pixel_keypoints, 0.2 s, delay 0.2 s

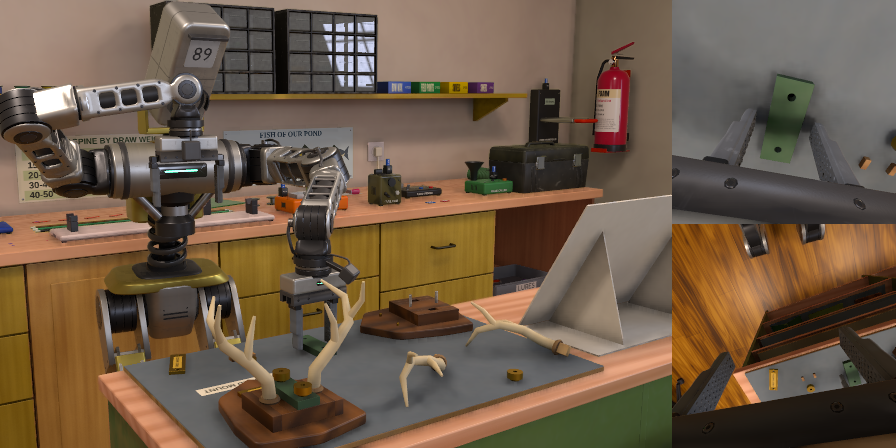R -286 -50 1444, 0 99 17, 90 -8 42, 110. L -39 204 1321, 0 99 17, -82 10 -57, 57. Base. Camera 456, 0 -99 -17

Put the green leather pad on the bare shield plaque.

R350368500 L477577501459681500495669500
